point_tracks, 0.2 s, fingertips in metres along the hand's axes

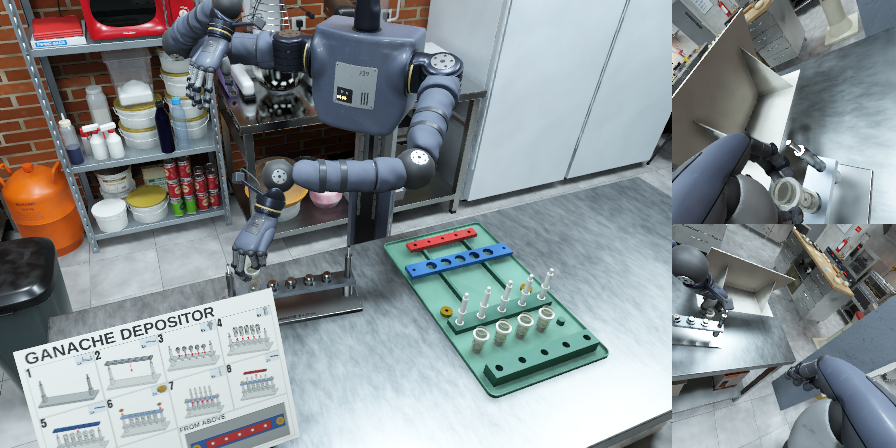R -299 -324 1262, -2 80 60, -40 55 -74, 96, tips 15 -12 123, 21 106 124, 4 106 125, -13 107 122, -28 104 102. L -192 101 1132, -1 80 60, 51 -51 69, 29, tips 15 -24 124, 24 -68 125, 6 -68 125, -10 -43 56, -22 -42 51. Base. Camera 914, 2 -80 -60
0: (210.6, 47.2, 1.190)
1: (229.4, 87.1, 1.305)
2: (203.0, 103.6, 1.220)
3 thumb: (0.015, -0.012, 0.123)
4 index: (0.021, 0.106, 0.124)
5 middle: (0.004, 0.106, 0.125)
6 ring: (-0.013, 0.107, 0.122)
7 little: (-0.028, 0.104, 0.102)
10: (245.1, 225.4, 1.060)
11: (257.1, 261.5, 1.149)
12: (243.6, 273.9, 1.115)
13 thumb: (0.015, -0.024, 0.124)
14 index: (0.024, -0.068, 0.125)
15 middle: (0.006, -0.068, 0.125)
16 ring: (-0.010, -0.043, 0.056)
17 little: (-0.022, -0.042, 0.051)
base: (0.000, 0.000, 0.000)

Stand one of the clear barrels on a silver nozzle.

0: (210.7, 47.2, 1.190)
1: (229.5, 87.2, 1.305)
2: (203.1, 103.6, 1.220)
10: (245.1, 225.4, 1.060)
11: (257.5, 261.1, 1.150)
12: (243.1, 274.3, 1.114)
13 thumb: (0.015, -0.022, 0.124)
14 index: (0.024, -0.070, 0.125)
15 middle: (0.006, -0.070, 0.126)
16 ring: (-0.010, -0.043, 0.055)
17 little: (-0.021, -0.042, 0.051)
